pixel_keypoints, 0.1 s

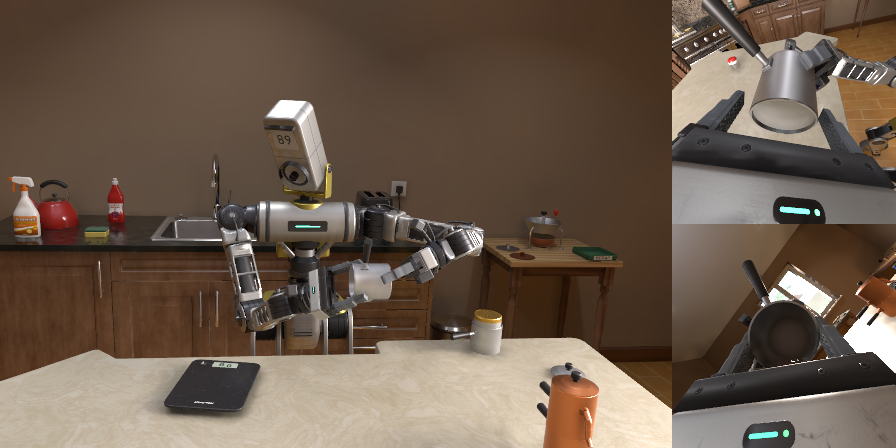R 53 130 1318, 88 -33 -34, 8 81 -59, 81. L 105 131 1326, -89 40 -21, -14 21 97, 104. Base. Camera 661, 4 -98 -22

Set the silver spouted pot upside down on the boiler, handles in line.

R477606500520557498524609502 L588553500 B500500500
